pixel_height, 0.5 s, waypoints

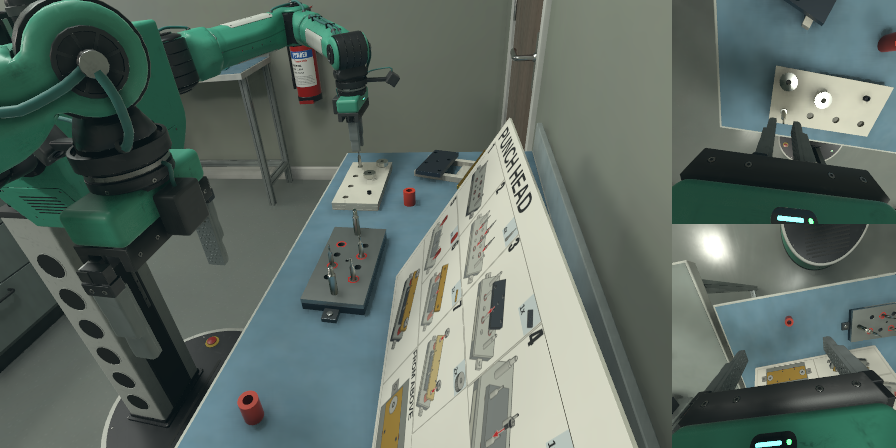R -173 241 287, 0 100 0, 26 0 97, 110. L 3 375 930, -1 100 0, -27 0 -96, 22. Base. Camera 454, -7 54 84, 99 13 0

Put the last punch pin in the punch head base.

R184292213 L358154048501500500500 B500500500
